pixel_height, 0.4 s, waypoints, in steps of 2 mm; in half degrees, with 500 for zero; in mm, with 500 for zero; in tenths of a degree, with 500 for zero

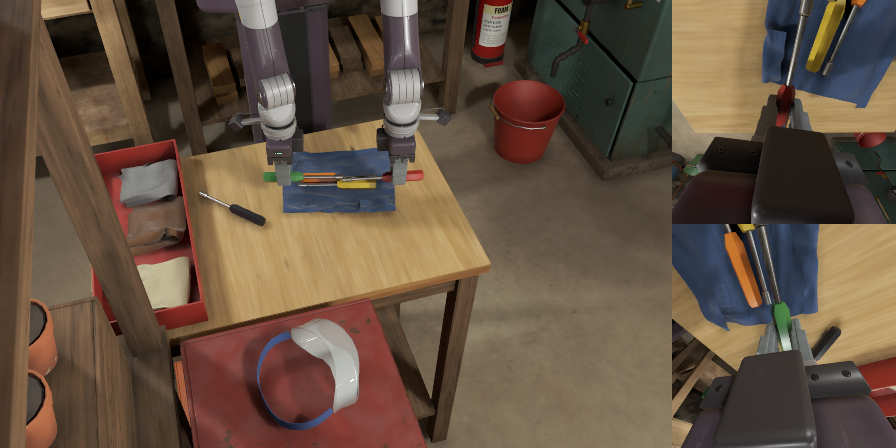R -137 1014 1075, 0 100 1, -1 1 -100, 22. L 102 1002 1058, -1 100 0, -6 0 100, 22. Base. Camera 1874, -2 74 68, 100 3 0

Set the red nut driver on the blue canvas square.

R307179423500498499478 L408170439501506500478 B500500500
